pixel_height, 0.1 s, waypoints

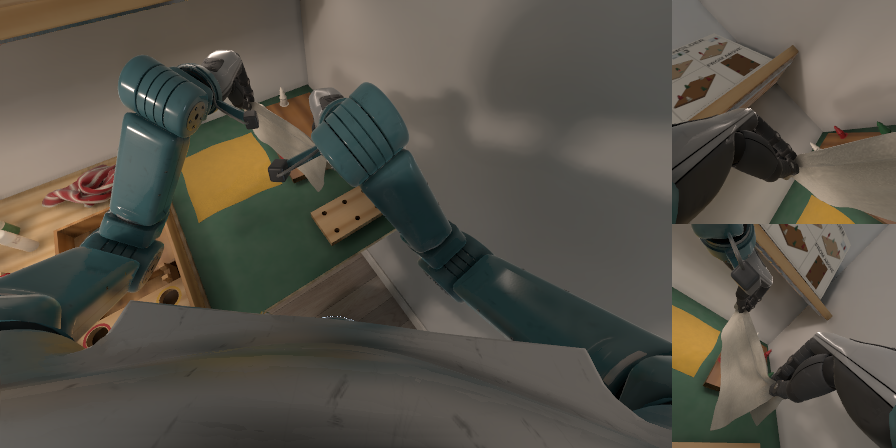R -20 298 324, -6 94 33, -15 -34 93, 0, tips 16 37 126, 21 51 126, 4 48 126. L -185 298 444, 2 88 47, -3 48 -88, 0, tips 14 -34 126, 21 -48 125, 4 -49 127. Base. Camera 539, 0 89 45, 100 0 0

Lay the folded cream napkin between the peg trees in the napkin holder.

R324139243500500500500t500513496i499492497m501496498 L246097242501499500500t501486496i500508497m501506497 B540524437
